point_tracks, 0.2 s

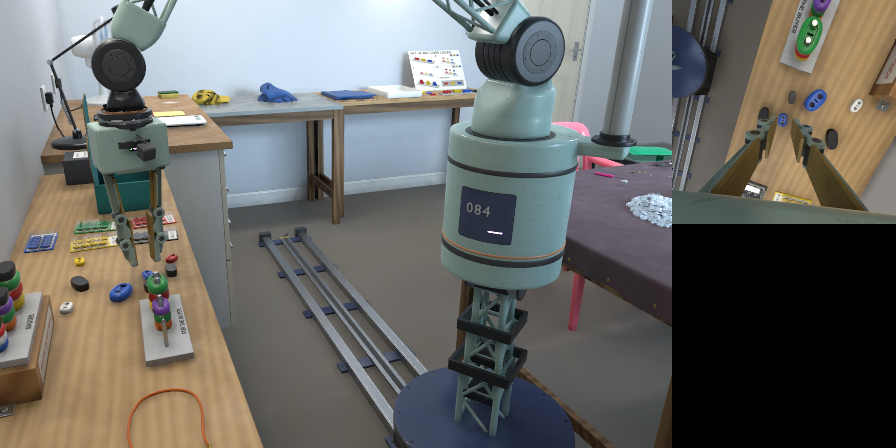R -364 49 1076, 0 94 35, -84 19 -51, 30. Base. Camera 485, 0 -94 -35
0: (133.9, 187.8, 1.034)
1: (155.1, 246.0, 1.088)
2: (128.3, 251.6, 1.063)
base: (0.000, 0.000, 0.000)

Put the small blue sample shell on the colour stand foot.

0: (134.3, 188.0, 1.033)
1: (155.3, 246.1, 1.088)
2: (128.4, 251.7, 1.063)
